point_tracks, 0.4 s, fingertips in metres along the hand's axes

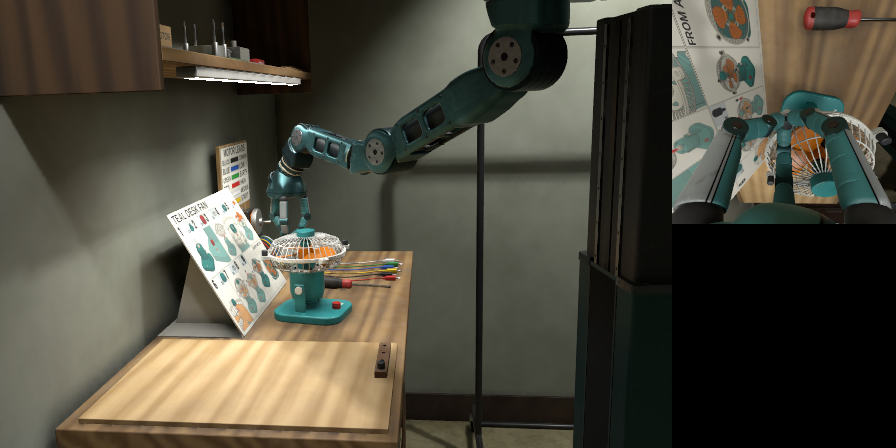R -114 26 1603, 2 98 18, 79 10 -61, 6, tips 0 -8 150, 12 7 151, -10 6 151. Base. Camera 495, -3 -98 -19
0: (285.9, 184.2, 1.581)
1: (283.7, 233.0, 1.610)
2: (291.6, 234.2, 1.595)
3 thumb: (0.000, -0.008, 0.150)
4 index: (0.012, 0.007, 0.151)
5 middle: (-0.010, 0.006, 0.151)
base: (0.000, 0.000, 0.000)

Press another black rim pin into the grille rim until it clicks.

0: (285.2, 186.0, 1.581)
1: (280.0, 234.2, 1.619)
2: (295.6, 236.2, 1.589)
3 thumb: (0.000, 0.017, 0.132)
4 index: (-0.022, -0.013, 0.122)
5 middle: (0.023, -0.013, 0.121)
